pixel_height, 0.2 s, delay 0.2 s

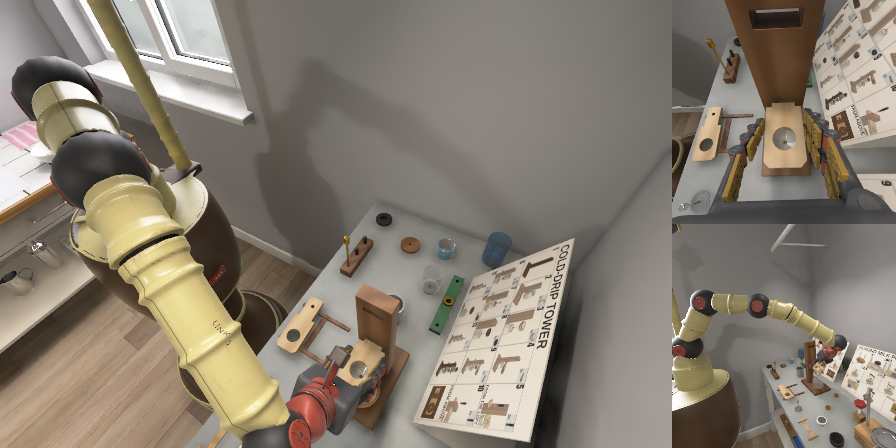R -6 669 245, 38 70 60, 84 0 -54, 59. Base. Camera 838, -6 74 68, 100 8 0

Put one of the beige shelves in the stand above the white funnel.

R363358169500501500491 B500500500
